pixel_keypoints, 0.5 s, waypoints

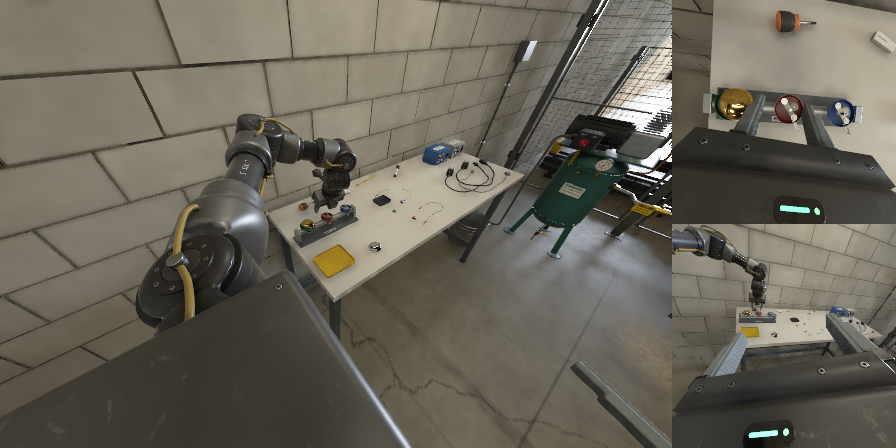R 321 131 237, -30 -57 76, 87 -50 -4, 110. L -50 -66 893, -25 37 89, 88 -31 37, 52. Camera 661, 0 -75 -66

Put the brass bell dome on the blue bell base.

R927904500 L478452477485485461463479476
